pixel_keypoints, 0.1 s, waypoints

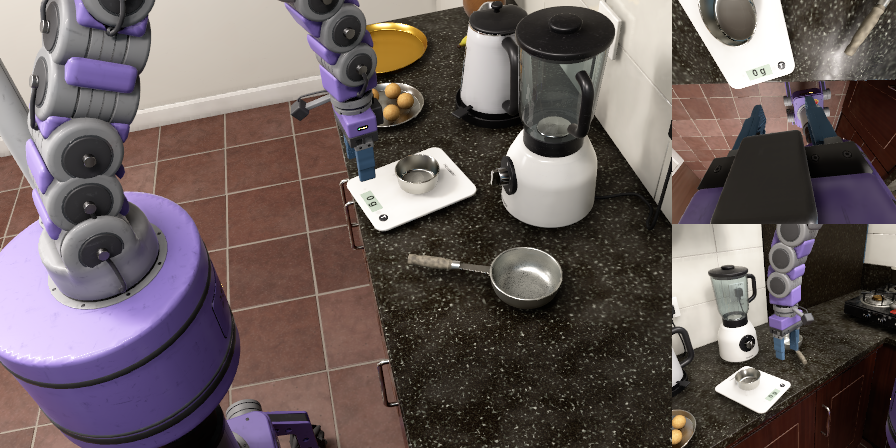R 44 -110 1205, 14 70 70, 29 64 -71, 58. Camera 941, -14 -70 -70

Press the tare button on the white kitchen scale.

R507312485506370497526426475
